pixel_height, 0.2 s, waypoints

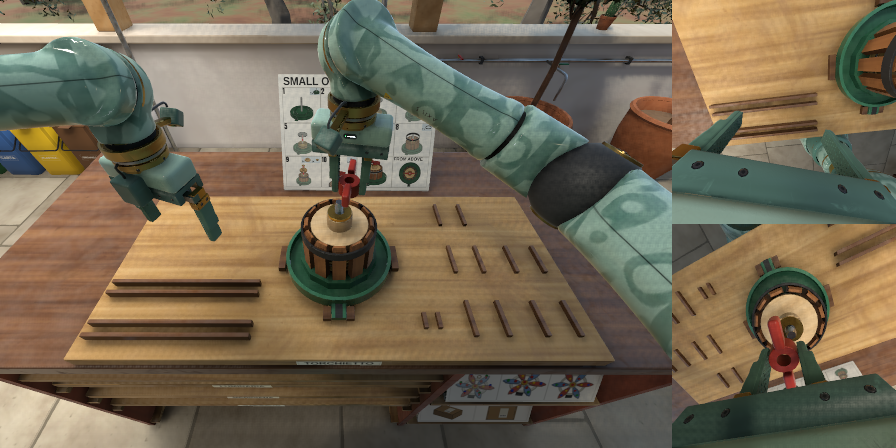R 23 315 374, -1 100 0, -98 -1 17, 35. L -245 333 305, 0 100 0, 94 0 -34, 110. Base. Head 0 48. Camera 552, 0 74 67, 100 0 0

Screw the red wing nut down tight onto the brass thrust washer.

R340186240500500500490 L181221219 B500500500
